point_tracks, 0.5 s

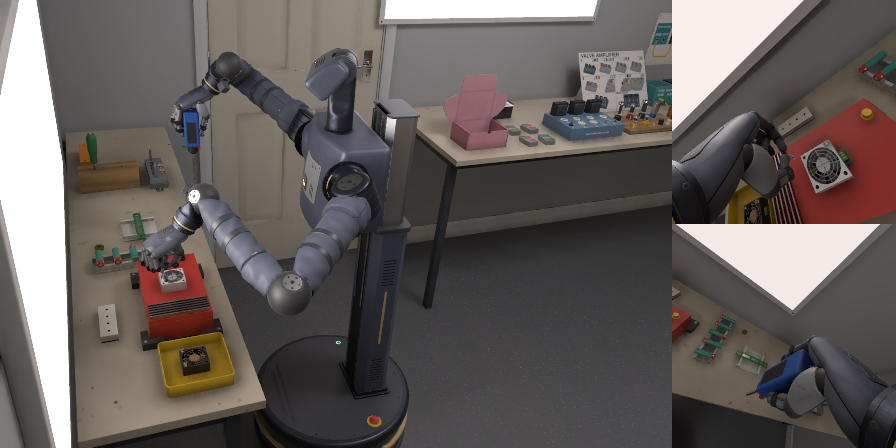R -417 -265 1809, -12 85 52, -97 0 -23, 35, tips 17 17 124, 21 67 126, 4 67 126, -12 54 120, -28 60 109. L -421 115 1527, -7 86 51, 93 -13 35, 0, tips 18 -35 106, 19 -54 108, 7 -43 68, -10 -41 60, -22 -40 55. Camera 1041, 7 -86 -51
0: (189.3, 90.4, 1.747)
1: (199.2, 130.8, 1.815)
2: (179.3, 130.2, 1.803)
3: (0.017, 0.017, 0.124)
4: (0.021, 0.067, 0.126)
5: (0.004, 0.067, 0.126)
6: (-0.012, 0.054, 0.120)
7: (-0.028, 0.060, 0.109)
10: (157.2, 228.3, 1.466)
11: (164.9, 270.1, 1.531)
12: (156.4, 271.4, 1.524)
13: (0.018, -0.035, 0.106)
14: (0.019, -0.054, 0.108)
15: (0.007, -0.043, 0.068)
16: (-0.010, -0.041, 0.060)
17: (-0.022, -0.040, 0.055)

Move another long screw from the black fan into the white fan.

0: (189.5, 90.0, 1.746)
1: (196.6, 130.4, 1.813)
2: (182.2, 130.0, 1.804)
3: (0.018, 0.058, 0.110)
4: (0.020, 0.041, 0.116)
5: (0.005, 0.050, 0.119)
6: (-0.011, 0.053, 0.119)
10: (155.3, 231.7, 1.474)
11: (164.8, 271.6, 1.544)
12: (156.3, 273.1, 1.537)
13: (0.018, -0.037, 0.105)
14: (0.019, -0.050, 0.106)
15: (0.006, -0.043, 0.069)
16: (-0.010, -0.042, 0.060)
17: (-0.021, -0.040, 0.055)
